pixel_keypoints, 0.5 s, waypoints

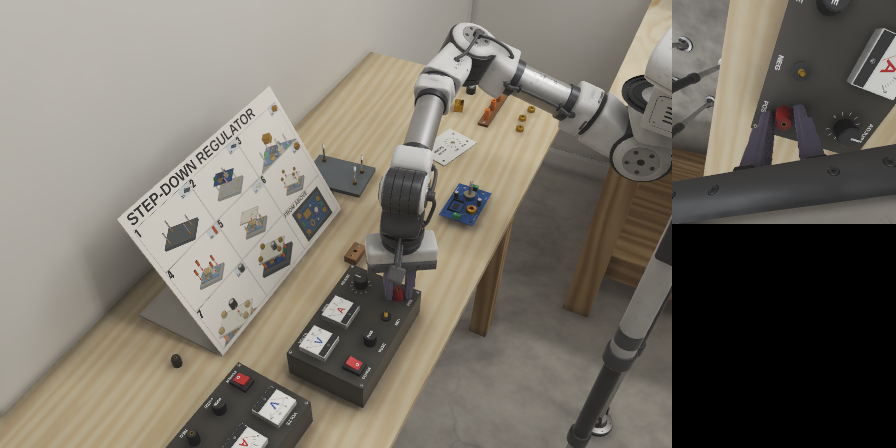R 107 114 1097, 3 72 69, -100 6 -2, 23. Base. Camera 930, -4 -72 -70

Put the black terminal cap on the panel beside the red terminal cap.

R564516493575589493548592493 B500500500
